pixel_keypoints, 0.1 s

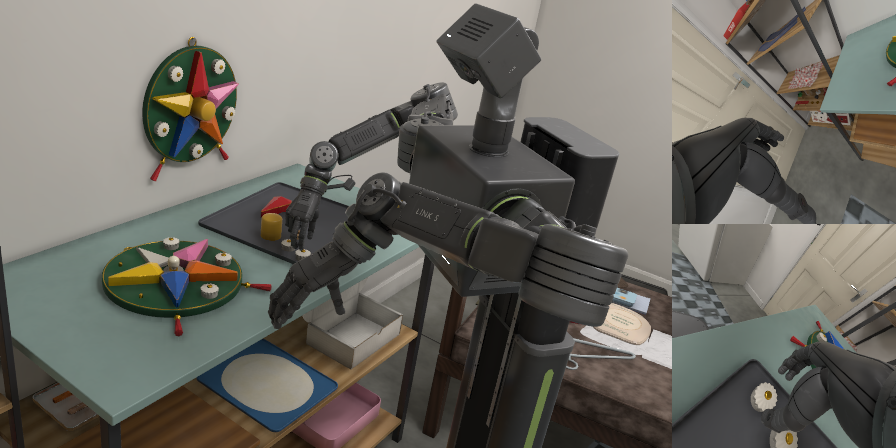R -75 38 1675, -10 89 44, -40 37 -84, 47, tips 13 9 104, 20 69 105, 5 69 105, -8 34 55, -18 33 50. L -41 128 1033, -10 89 44, 95 -5 31, 81, tips 13 10 103, 18 -89 104, 3 -90 105, -11 -90 102, -24 -88 86. Base. Camera 831, 10 -89 -44

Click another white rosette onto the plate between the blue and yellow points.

R471463503473523502461538505t500500500i500500500m500501500r500500500l500500500 L478521500504625500438633500 B500500500
